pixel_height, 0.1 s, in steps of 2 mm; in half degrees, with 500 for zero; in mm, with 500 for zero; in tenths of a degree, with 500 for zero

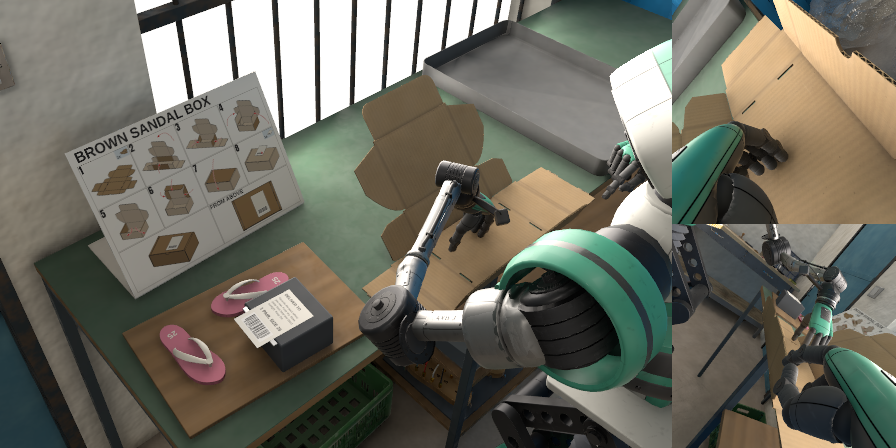R 604 987 1143, -38 90 -21, -79 -43 -43, 0, tips 33 79 94, 28 110 121, 6 40 64, -10 37 59, -22 38 55. L 274 1023 1041, -17 98 -1, -73 -14 -67, 70, tips 15 -4 124, 21 -90 126, 4 -89 125, -12 -90 122, -27 -91 108. Base. Camera 1867, 0 69 73, 100 -1 0

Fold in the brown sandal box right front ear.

R605203418506488490500t500499500i500500500m500500500r500500500l500499501 L466242417497501502500t500500500i503499500m500500500r500501500l500500500 B500500500
